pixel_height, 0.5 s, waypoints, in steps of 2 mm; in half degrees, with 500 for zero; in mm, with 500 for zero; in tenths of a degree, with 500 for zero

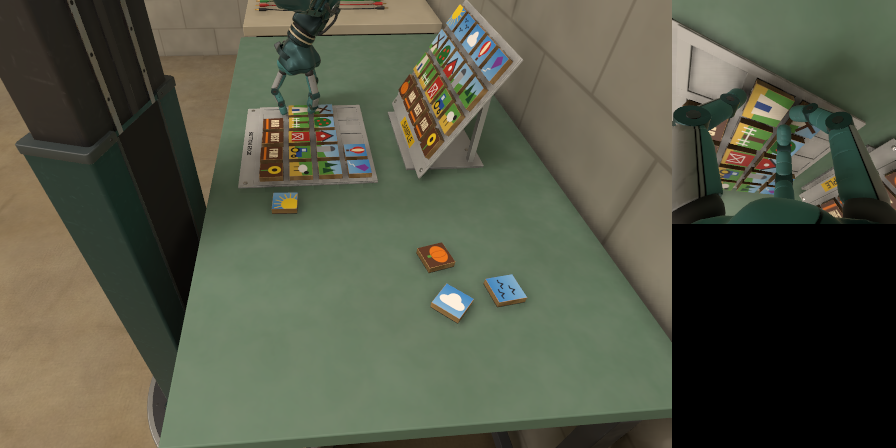R -65 528 970, 13 99 -5, 99 -13 8, 45, tips 0 -57 154, 14 8 151, -15 9 152. Base. Camera 1378, 1 69 72, 100 -1 0

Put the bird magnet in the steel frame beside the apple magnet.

R306104425500500500506t500490499i500500501m500499500
